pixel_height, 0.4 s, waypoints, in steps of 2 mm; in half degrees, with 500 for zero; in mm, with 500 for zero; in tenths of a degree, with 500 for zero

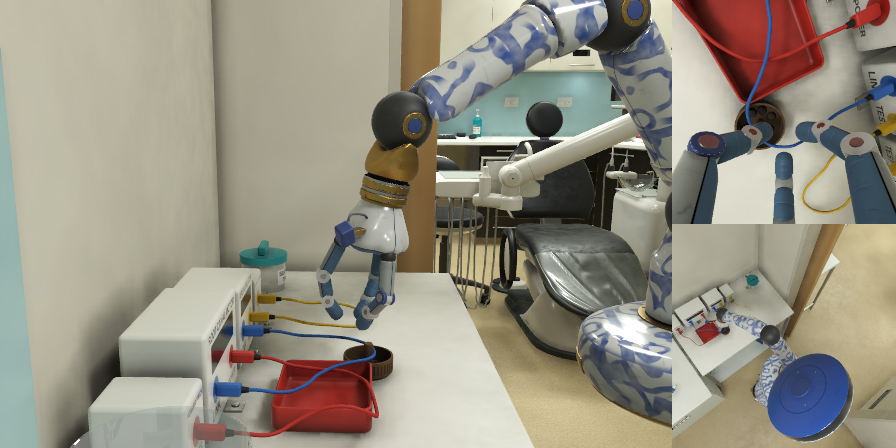R 24 288 825, -23 97 0, -53 -12 84, 27, tips 0 -21 147, 19 10 146, -19 11 147. Base. Camera 1269, 0 20 98, 100 0 0

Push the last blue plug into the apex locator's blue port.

R366323483500499483500t500500500i499500500m500500500
